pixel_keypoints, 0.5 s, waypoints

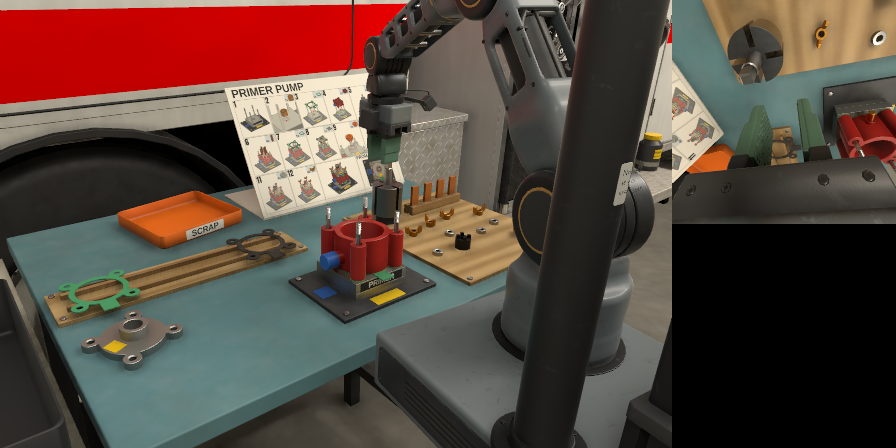R 93 -137 1099, -1 92 39, 60 32 -74, 28. Base. Camera 466, 1 -92 -39

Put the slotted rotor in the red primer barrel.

R555297537545382535560390536 B500500500
